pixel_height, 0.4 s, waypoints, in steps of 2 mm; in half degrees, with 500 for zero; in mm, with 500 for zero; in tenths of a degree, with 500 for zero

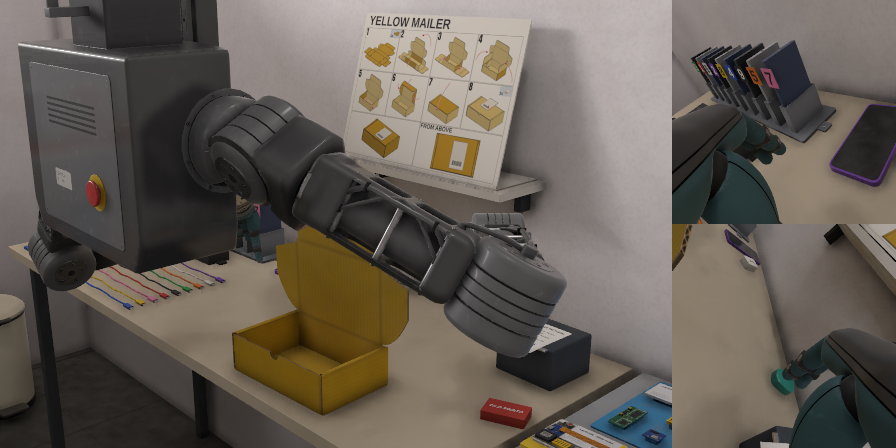R 238 540 1297, 22 95 21, -17 -18 97, 96, tips 15 -12 123, 23 105 125, 6 106 125, -10 41 66. L -185 576 1765, 17 97 17, 23 13 -96, 96, tips 15 12 123, 24 -106 124, 6 -106 125, -10 -40 67. Base. Camera 1440, 0 29 96, 100 1 0

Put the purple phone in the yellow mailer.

R483307447500498496488t500516502i500489501m500489500r500500500 L261243431501494496499t500495501i500500500m500500500r500500500 B500500500
